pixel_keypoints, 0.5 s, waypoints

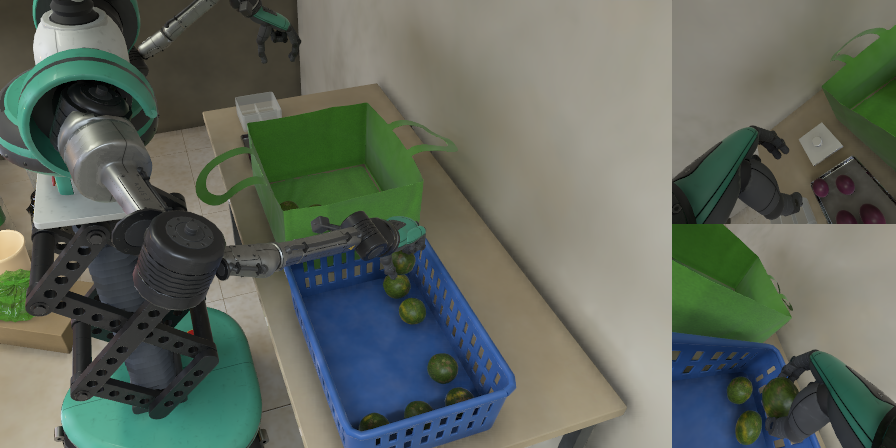R 125 67 1179, 23 65 72, 46 -73 51, 49, tips 15 11 125, 24 75 125, 7 75 125, -10 41 57, -22 40 52. L -150 -434 1585, -1 76 65, -96 18 -23, 57, tips 15 -11 124, 24 -82 126, 6 -83 125, -10 -41 66, -21 -40 59. Base. Camera 990, 0 -75 -66

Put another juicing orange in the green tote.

R528391522533476520544447515t500519498i499491499m500491498r499501499l500500500 L439182500426253499457247501t500500500m500500500r500500500l500500500 B500500500
